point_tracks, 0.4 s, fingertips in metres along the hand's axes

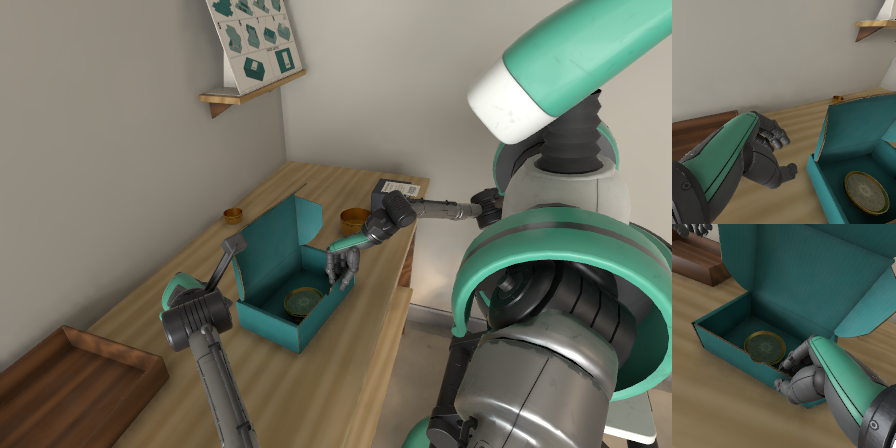R 6 138 868, -13 97 22, -92 -20 34, 0, tips 15 39 124, 20 51 125, 4 50 125, -12 48 121, -27 48 109. L -210 128 662, 20 32 93, 89 33 -31, 31, tips 15 -24 124, 21 -70 125, 4 -70 125, -13 -71 121, -28 -72 109. Base. Camera 628, -1 -85 -52
0: (344.8, 232.8, 0.841)
1: (341.8, 284.4, 0.864)
2: (333.7, 282.2, 0.871)
3 thumb: (0.015, 0.039, 0.124)
4 index: (0.020, 0.051, 0.125)
5 middle: (0.004, 0.050, 0.125)
6 ring: (-0.012, 0.048, 0.121)
7 little: (-0.027, 0.048, 0.109)
10: (173.3, 284.7, 0.551)
11: (225.9, 302.3, 0.655)
12: (202.5, 290.8, 0.670)
13 thumb: (0.015, -0.024, 0.124)
14 index: (0.021, -0.070, 0.125)
15 middle: (0.004, -0.070, 0.125)
16 ring: (-0.013, -0.071, 0.121)
17 little: (-0.028, -0.072, 0.109)
base: (0.000, 0.000, 0.000)

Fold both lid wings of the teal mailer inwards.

0: (343.5, 231.1, 0.847)
1: (340.0, 282.4, 0.870)
2: (332.1, 280.1, 0.877)
3 thumb: (0.015, 0.065, 0.111)
4 index: (0.019, 0.037, 0.118)
5 middle: (0.005, 0.041, 0.120)
6 ring: (-0.012, 0.046, 0.120)
10: (173.6, 284.8, 0.551)
11: (226.1, 302.3, 0.655)
12: (202.8, 290.8, 0.670)
13 thumb: (0.015, -0.023, 0.124)
14 index: (0.021, -0.070, 0.126)
